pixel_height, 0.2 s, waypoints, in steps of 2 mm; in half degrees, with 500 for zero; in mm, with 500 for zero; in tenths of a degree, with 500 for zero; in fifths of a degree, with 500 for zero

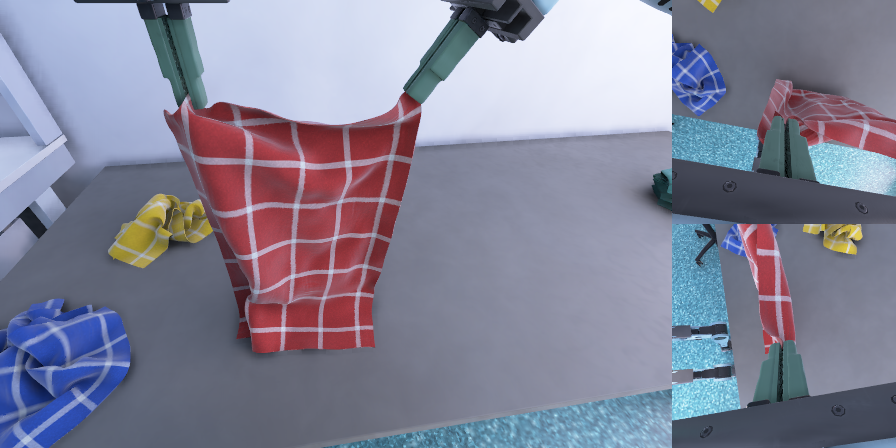R 87 91 329, -56 83 -7, -12 0 99, 2. L -142 91 304, -1 100 1, 99 1 12, 2. Base. Head -6 40. Camera 1186, 0 65 76, 100 0 0

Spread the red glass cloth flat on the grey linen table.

R413086549500500500502 L166093549500500500499 B500500500
